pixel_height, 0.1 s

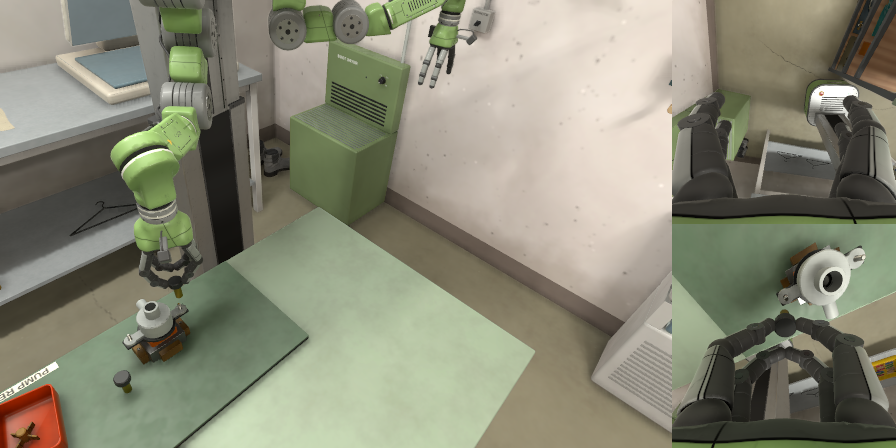R -263 610 532, -1 100 0, -93 0 -36, 20, tips 18 -16 147, 18 20 146, -18 7 143, -18 -5 143. L 345 458 1258, 0 100 0, -52 0 -86, 126, tips 18 74 147, 18 -74 147, -18 -74 147, -18 74 147. Base. Camera 745, 5 65 75, 100 -8 0

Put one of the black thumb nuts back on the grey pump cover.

R170273150500487500486t500515494i500478491m500491495r500509496 L435074287500500500500 B500500500
